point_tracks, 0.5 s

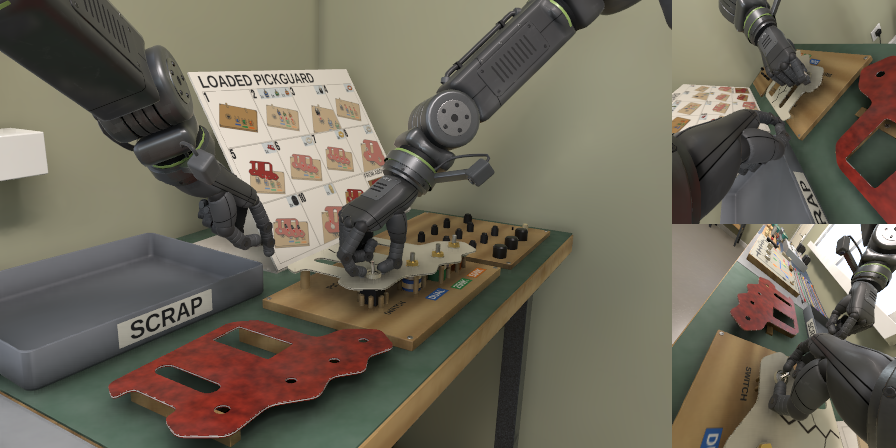R 40 61 694, -6 97 24, -85 8 -52, 8, tips 14 25 90, 15 54 91, 5 37 62, -8 33 55, -18 33 50. L -117 37 647, -11 93 34, -62 20 -76, 0, tips 28 -66 80, 24 -92 102, 5 -33 54, -8 -32 50, -19 -32 46. Base. Camera 273, 1 -96 -26
0: (377.7, 173.1, 0.666)
1: (379.3, 274.8, 0.702)
2: (359.5, 277.7, 0.687)
3: (0.014, 0.025, 0.090)
4: (0.015, 0.054, 0.091)
5: (0.005, 0.037, 0.062)
6: (-0.008, 0.033, 0.055)
7: (-0.018, 0.033, 0.050)
10: (231.8, 147.9, 0.606)
11: (218.5, 259.4, 0.639)
12: (232.6, 254.8, 0.655)
13: (0.028, -0.066, 0.080)
14: (0.024, -0.092, 0.102)
15: (0.005, -0.033, 0.054)
16: (-0.008, -0.032, 0.050)
17: (-0.019, -0.032, 0.046)
base: (0.000, 0.000, 0.000)

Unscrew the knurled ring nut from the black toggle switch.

0: (372.4, 173.0, 0.668)
1: (370.9, 274.8, 0.702)
2: (367.5, 279.6, 0.683)
3: (0.015, 0.030, 0.089)
4: (0.015, 0.049, 0.089)
5: (0.005, 0.037, 0.058)
6: (-0.008, 0.034, 0.052)
7: (-0.018, 0.033, 0.047)
10: (233.3, 147.5, 0.607)
11: (219.7, 258.9, 0.640)
12: (234.0, 254.3, 0.656)
13: (0.027, -0.066, 0.080)
16: (-0.008, -0.032, 0.049)
17: (-0.018, -0.032, 0.046)
